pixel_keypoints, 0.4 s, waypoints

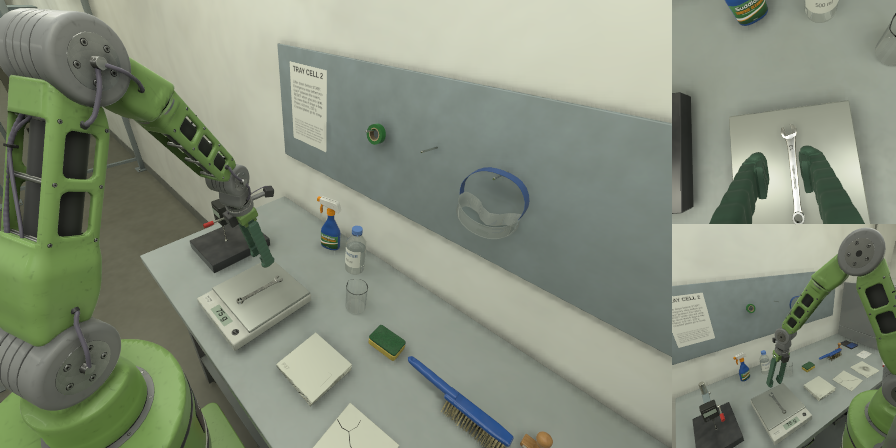R -230 95 1033, 8 64 77, 69 52 -50, 36. Camera 883, 2 -81 -58

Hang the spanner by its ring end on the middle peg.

R419538574418574549428588546
